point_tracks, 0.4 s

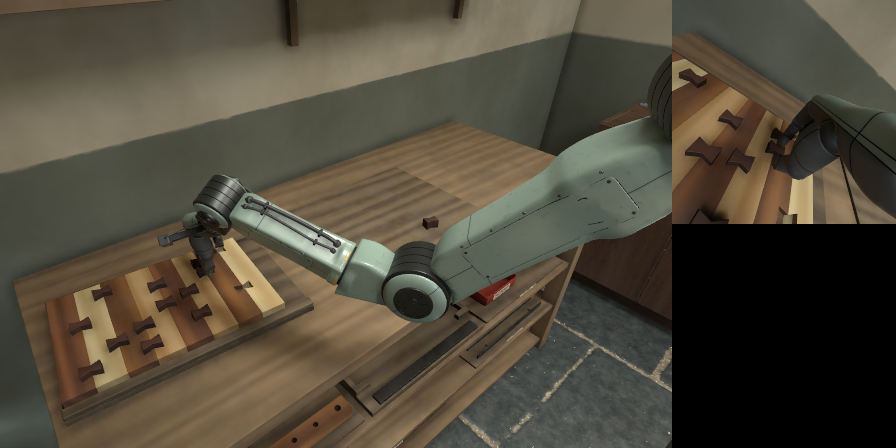R -280 82 919, -6 79 61, -50 -55 67, 8, tips 20 37 148, 21 76 150, 8 53 89, -13 49 79. Base. Camera 649, 0 -83 -56
0: (196.4, 216.3, 0.846)
1: (206.1, 265.4, 0.909)
2: (202.2, 257.2, 0.928)
3: (0.020, 0.037, 0.148)
4: (0.021, 0.076, 0.150)
5: (0.008, 0.053, 0.089)
6: (-0.013, 0.049, 0.079)
base: (0.000, 0.000, 0.000)

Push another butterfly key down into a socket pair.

0: (199.7, 221.6, 0.840)
1: (209.2, 270.4, 0.904)
2: (205.3, 262.3, 0.923)
3: (0.020, 0.036, 0.148)
4: (0.020, 0.076, 0.150)
5: (0.008, 0.052, 0.089)
6: (-0.013, 0.049, 0.080)
